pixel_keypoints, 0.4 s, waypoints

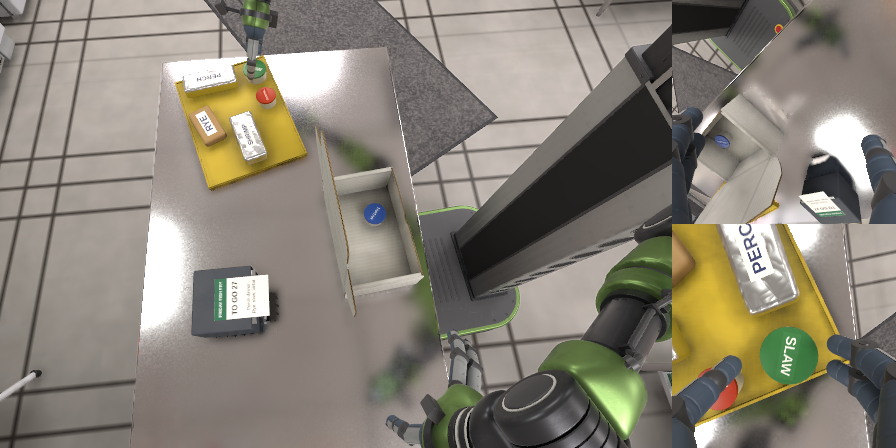R -202 -397 890, -26 43 86, -2 -90 44, 71, tips 0 -45 146, 12 44 147, -12 43 147. L 129 223 517, -2 0 100, -64 77 -2, 126, tips 0 75 145, 12 -74 147, -12 -74 147. Base. Camera 764, 1 -35 -94

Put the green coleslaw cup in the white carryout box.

R423205537418286536419252530t500505500i500495500m500495500 L620806500 B500500500
